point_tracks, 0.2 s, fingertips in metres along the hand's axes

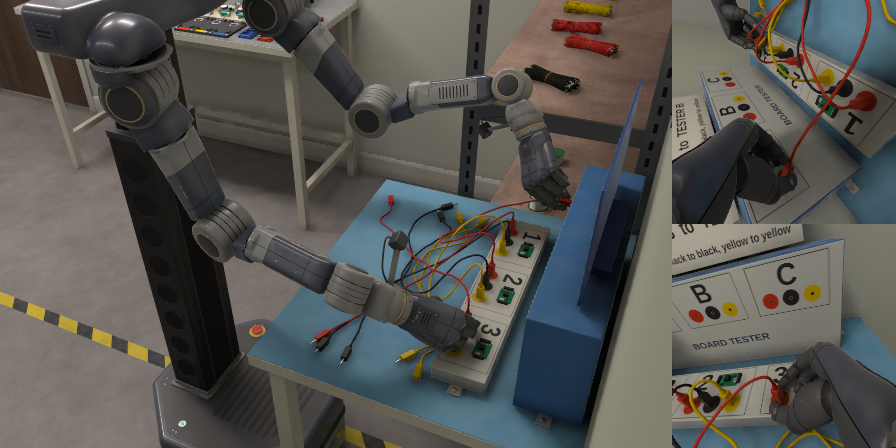R 224 165 1189, 55 18 82, 74 35 -58, 9, tips 15 30 124, 16 64 126, 6 44 74, -10 40 66, -21 39 59. L 435 -47 1310, 74 62 27, 42 -73 53, 2, tips 15 -35 125, 15 -61 126, 6 -43 74, -10 -40 66, -21 -39 60. Base. Camera 896, -5 -80 -59
0: (433.7, 313.1, 1.091)
1: (456.5, 314.5, 1.197)
2: (470.6, 321.6, 1.181)
3 thumb: (0.015, 0.030, 0.124)
4 index: (0.016, 0.064, 0.126)
5 middle: (0.006, 0.044, 0.074)
6 ring: (-0.010, 0.040, 0.066)
7 little: (-0.021, 0.039, 0.059)
10: (519.7, 158.6, 1.278)
11: (563.0, 194.6, 1.316)
12: (560.2, 202.8, 1.304)
13 thumb: (0.015, -0.035, 0.125)
14 index: (0.015, -0.061, 0.126)
15 middle: (0.006, -0.043, 0.074)
16 ring: (-0.010, -0.040, 0.066)
17 little: (-0.021, -0.039, 0.060)
base: (0.000, 0.000, 0.000)

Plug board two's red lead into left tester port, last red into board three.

0: (433.8, 313.0, 1.091)
1: (456.6, 314.4, 1.197)
2: (470.7, 321.5, 1.181)
3 thumb: (0.015, 0.029, 0.124)
4 index: (0.015, 0.064, 0.125)
7 little: (-0.021, 0.039, 0.060)
10: (520.9, 158.8, 1.277)
11: (564.0, 195.1, 1.314)
12: (561.5, 202.6, 1.304)
13 thumb: (0.019, -0.065, 0.110)
14 index: (0.022, -0.029, 0.110)
15 middle: (0.006, -0.043, 0.071)
16 ring: (-0.010, -0.040, 0.063)
17 little: (-0.021, -0.039, 0.057)
